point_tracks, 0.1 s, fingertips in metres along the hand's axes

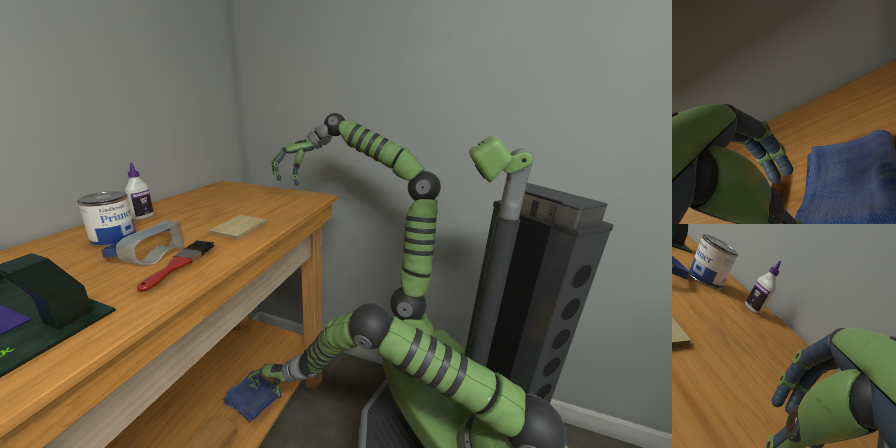R -170 -163 1147, -30 90 33, -95 -24 -19, 50, tips 15 8 146, 23 73 144, 6 73 144. L -242 594 1144, -29 85 44, 93 35 -6, 68, tips 15 1 145, 23 -82 144, 6 -82 144. Camera 1324, 1 -93 -37
0: (296.1, 145.0, 1.108)
1: (297.0, 180.3, 1.154)
2: (278.0, 175.0, 1.141)
3 thumb: (0.015, 0.008, 0.146)
4 index: (0.023, 0.073, 0.144)
5 middle: (0.006, 0.073, 0.144)
10: (274.1, 367.2, 1.091)
11: (278.7, 393.6, 1.142)
12: (256.1, 384.1, 1.147)
13 thumb: (0.015, 0.001, 0.145)
14 index: (0.023, -0.082, 0.144)
15 middle: (0.006, -0.082, 0.144)

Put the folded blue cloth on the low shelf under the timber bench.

0: (296.3, 145.0, 1.109)
1: (297.3, 180.3, 1.155)
2: (278.1, 175.0, 1.141)
5 middle: (0.006, 0.072, 0.144)
10: (274.6, 371.1, 1.098)
11: (279.1, 397.2, 1.148)
12: (256.6, 387.8, 1.154)
14 index: (0.024, -0.082, 0.144)
